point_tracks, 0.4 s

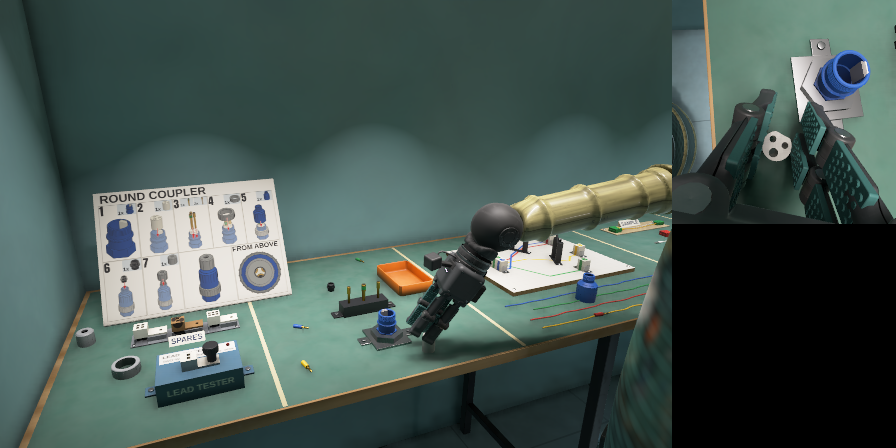R 167 195 834, -50 82 28, 4 -30 95, 25. Camera 496, -2 -95 -31
0: (459.0, 275.5, 0.801)
1: (424.3, 331.1, 0.813)
2: (420.7, 318.7, 0.856)

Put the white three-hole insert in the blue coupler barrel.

0: (458.9, 273.3, 0.799)
1: (423.0, 325.5, 0.823)
2: (421.4, 319.8, 0.843)
